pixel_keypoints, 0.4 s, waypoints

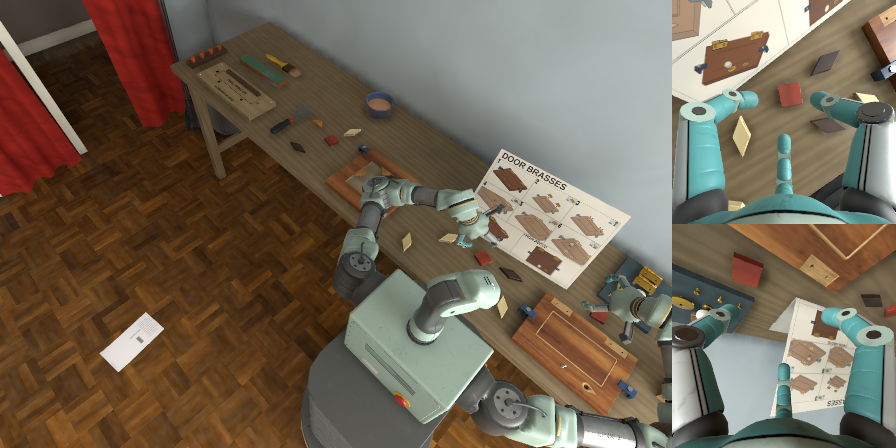R 786 218 1145, 7 3 100, -74 -67 7, 98, tips 0 -62 147, 48 27 147, -48 27 147. L 472 47 1276, 51 45 74, 60 43 -68, 66, tips 0 41 143, 35 -20 143, -35 -20 143. Base. Camera 1995, 4 -56 -83

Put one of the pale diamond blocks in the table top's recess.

R801614527783639515760597527t500513500i493496500m507496500 L658534466672569478642551472t500500500i500500500m500500500 B500500500
